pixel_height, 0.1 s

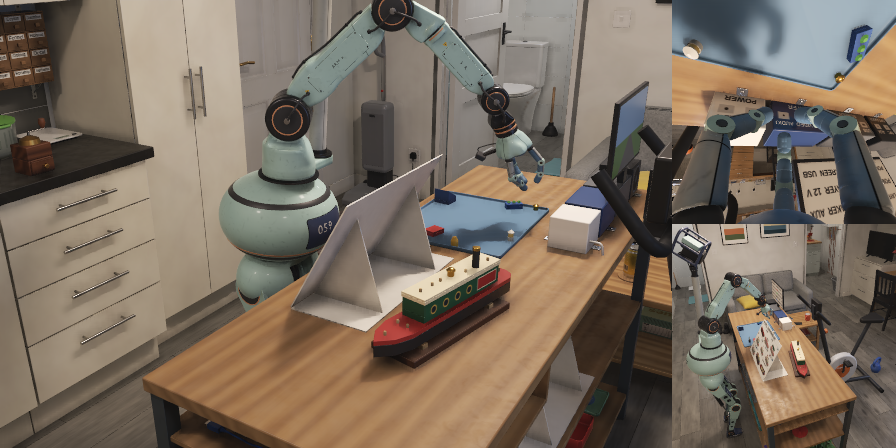R 505 587 1782, 43 90 1, 63 -30 71, 29, tips 0 -23 147, 19 11 147, -19 12 146. Base. Camera 719, -1 37 93, 100 2 0

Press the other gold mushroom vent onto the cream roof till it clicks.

R530184107500489512499t500500500i500500500m500499501
